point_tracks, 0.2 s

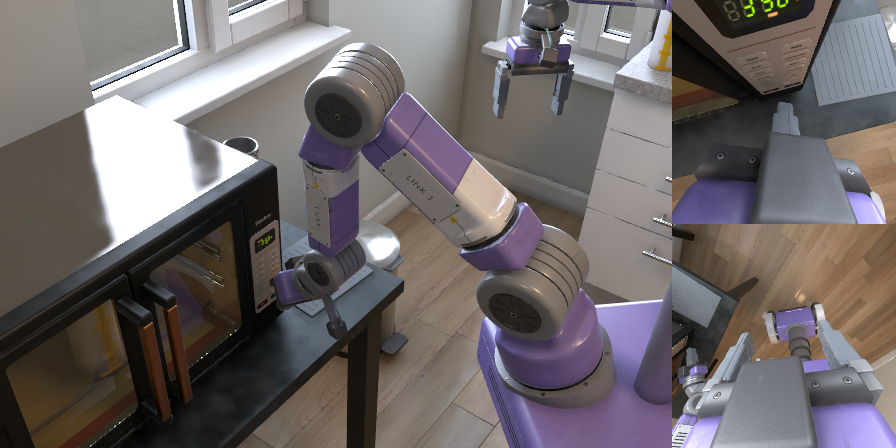R 334 -203 1309, 0 80 60, 99 -7 9, 94. L -88 131 1290, -38 35 85, 87 -16 46, 0. Camera 980, 0 -80 -60
0: (538.5, 41.0, 1.237)
1: (495.4, 108.1, 1.304)
2: (559.0, 104.5, 1.314)
10: (308.7, 279.7, 1.188)
11: (289.1, 298.6, 1.295)
12: (278.5, 301.0, 1.286)

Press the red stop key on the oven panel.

0: (538.5, 41.0, 1.237)
1: (495.4, 108.1, 1.304)
2: (559.1, 104.5, 1.314)
10: (306.3, 294.1, 1.205)
11: (281.9, 306.3, 1.311)
12: (271.8, 309.0, 1.301)
